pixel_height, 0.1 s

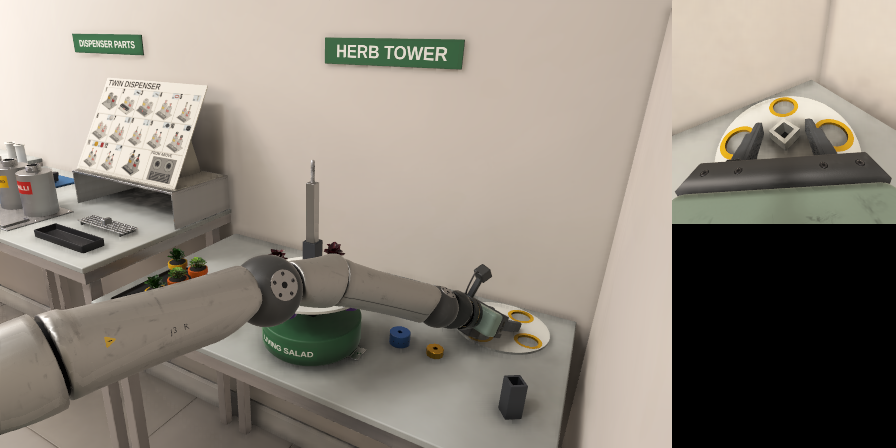R 369 538 874, 77 41 50, 54 1 -84, 59. Base. Camera 560, 1 35 94, 100 -2 0

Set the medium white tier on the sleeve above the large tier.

R501317022500500500500 B500500500
